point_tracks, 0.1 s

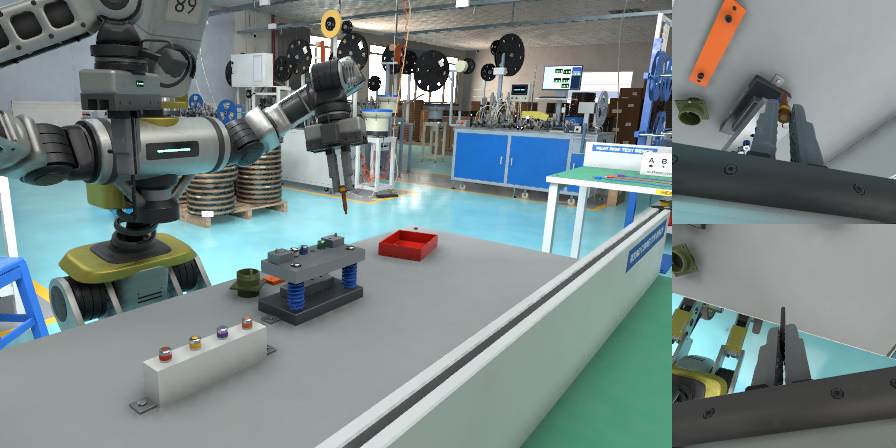R -279 -79 686, -2 97 24, -17 23 -96, 5. L 13 -74 979, 13 99 0, 94 -12 -31, 13. Base. Camera 1143, 2 -97 -24
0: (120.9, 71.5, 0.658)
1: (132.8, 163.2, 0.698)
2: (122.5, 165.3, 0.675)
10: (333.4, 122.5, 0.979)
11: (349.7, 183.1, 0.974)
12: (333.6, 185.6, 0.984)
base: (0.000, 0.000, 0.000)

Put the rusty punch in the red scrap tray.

0: (121.0, 71.5, 0.658)
1: (131.8, 163.4, 0.696)
2: (123.5, 165.1, 0.677)
10: (340.1, 127.6, 1.045)
11: (356.2, 183.3, 1.033)
12: (346.6, 185.4, 1.036)
